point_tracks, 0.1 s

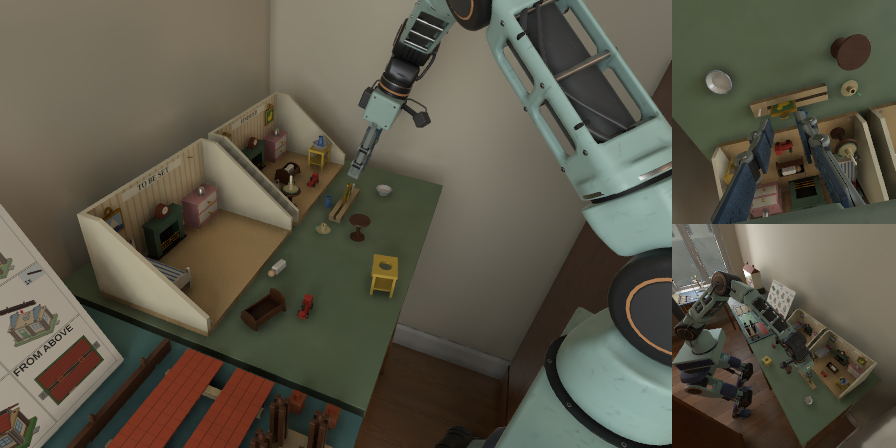R 51 -131 964, -33 71 62, -34 52 -78, 32. Base. Camera 557, 10 -81 -58
0: (379.2, 117.4, 0.889)
1: (361.4, 159.3, 0.984)
2: (354.4, 168.9, 0.943)
base: (0.000, 0.000, 0.000)

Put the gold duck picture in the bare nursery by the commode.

0: (378.5, 118.7, 0.891)
1: (360.8, 160.3, 0.986)
2: (353.8, 170.0, 0.945)
